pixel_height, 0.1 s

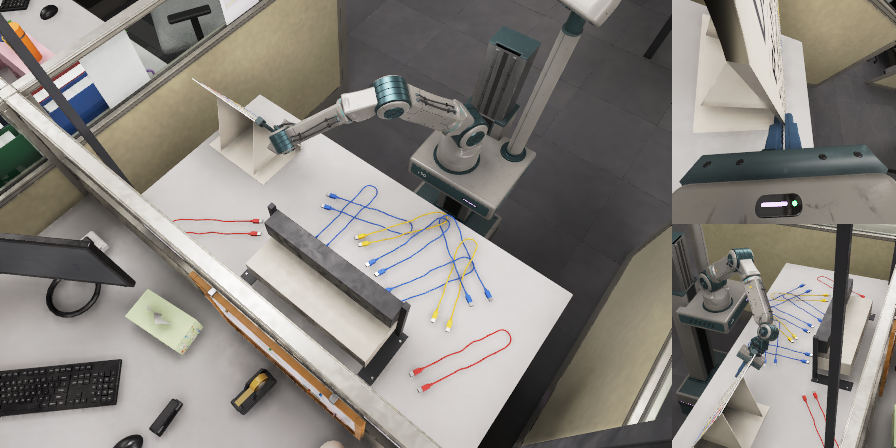R -240 1269 1052, -17 72 68, 55 -50 67, 3. Base. Camera 1431, -3 88 48, 100 4 0

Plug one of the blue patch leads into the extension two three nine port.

R274130161499499501497 B500500500
